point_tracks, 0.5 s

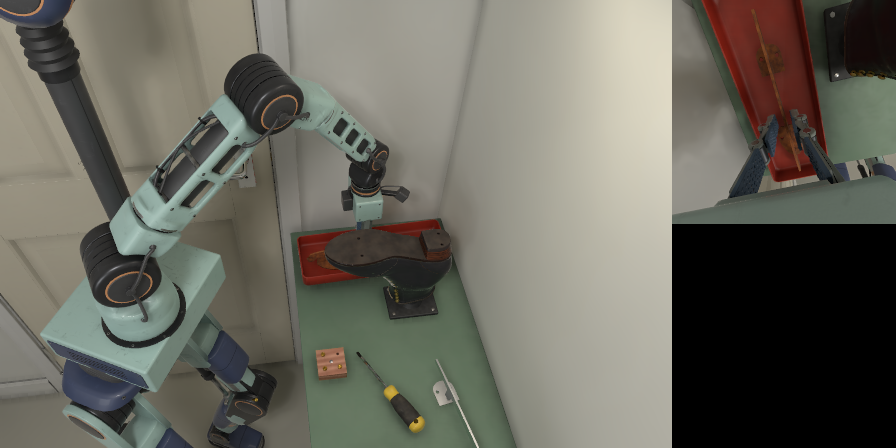R 65 38 1335, 1 65 76, 17 75 -64, 24. Base. Camera 1891, 0 -65 -76
0: (363.7, 205.1, 1.243)
1: (360.1, 231.7, 1.349)
2: (363.8, 245.9, 1.321)
base: (0.000, 0.000, 0.000)

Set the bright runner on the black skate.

0: (369.5, 177.7, 1.148)
1: (362.9, 208.5, 1.254)
2: (371.4, 223.2, 1.226)
